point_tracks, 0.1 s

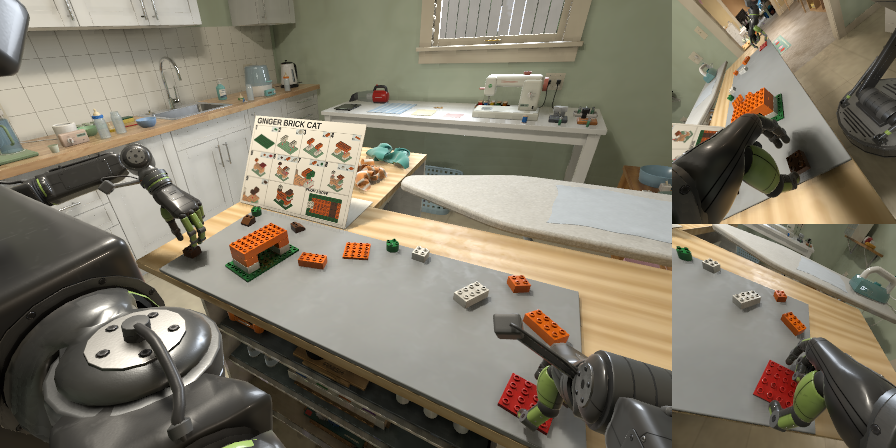R 279 244 462, -13 76 64, 67 -40 62, 40, tips 15 9 116, 15 84 117, 6 43 74, -10 40 66, -21 39 60. L -379 38 829, 9 86 50, -88 -17 44, 46, tips 15 -16 124, 24 -77 125, 6 -77 125, -10 -40 66, -21 -39 59. Base. Camera 490, -6 -86 -51
0: (582.3, 351.5, 0.385)
1: (524.2, 410.3, 0.443)
2: (536.6, 379.6, 0.480)
3: (0.015, 0.009, 0.116)
4: (0.015, 0.084, 0.117)
5: (0.006, 0.043, 0.074)
6: (-0.010, 0.040, 0.066)
7: (-0.021, 0.039, 0.060)
10: (171.0, 195.3, 0.769)
11: (178.4, 235.3, 0.843)
12: (195.8, 240.1, 0.814)
13: (0.015, -0.016, 0.124)
14: (0.024, -0.077, 0.125)
15: (0.006, -0.077, 0.125)
16: (-0.010, -0.040, 0.066)
17: (-0.021, -0.039, 0.059)
base: (0.000, 0.000, 0.000)

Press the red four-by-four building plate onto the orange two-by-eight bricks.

0: (579.5, 357.3, 0.390)
1: (522.4, 414.9, 0.447)
2: (534.9, 383.9, 0.485)
4: (0.015, 0.085, 0.116)
5: (0.006, 0.043, 0.075)
10: (171.1, 195.3, 0.769)
11: (178.4, 235.3, 0.843)
12: (195.8, 240.1, 0.814)
16: (-0.010, -0.040, 0.065)
17: (-0.021, -0.040, 0.058)
